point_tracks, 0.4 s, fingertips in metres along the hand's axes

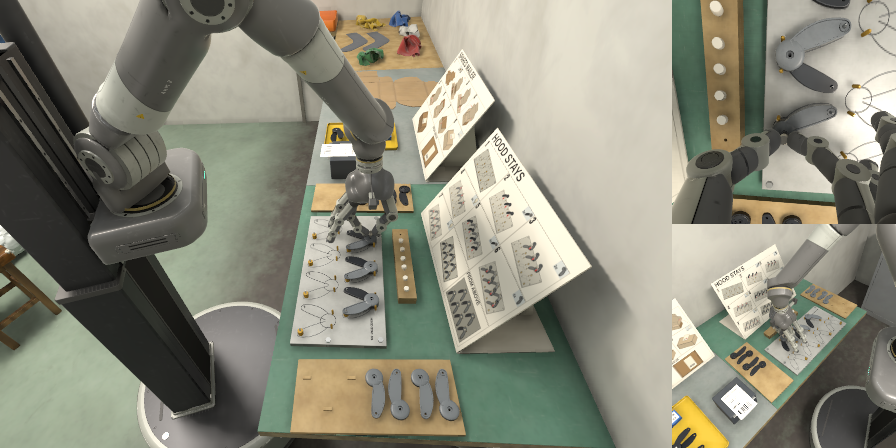R 88 12 894, 7 79 61, -100 2 9, 6, tips 0 -16 176, 30 101 174, 0 13 178, -30 101 174. Base. Camera 1485, -6 -73 -68
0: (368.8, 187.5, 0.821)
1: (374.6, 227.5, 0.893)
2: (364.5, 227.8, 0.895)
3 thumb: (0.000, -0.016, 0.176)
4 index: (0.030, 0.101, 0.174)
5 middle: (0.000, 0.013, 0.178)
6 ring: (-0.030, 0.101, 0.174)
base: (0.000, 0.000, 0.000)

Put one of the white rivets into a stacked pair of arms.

0: (368.8, 189.4, 0.826)
1: (373.4, 229.2, 0.898)
2: (365.6, 229.4, 0.900)
3 thumb: (0.000, -0.010, 0.174)
4 index: (0.030, 0.101, 0.173)
5 middle: (0.000, 0.006, 0.175)
6 ring: (-0.030, 0.100, 0.174)
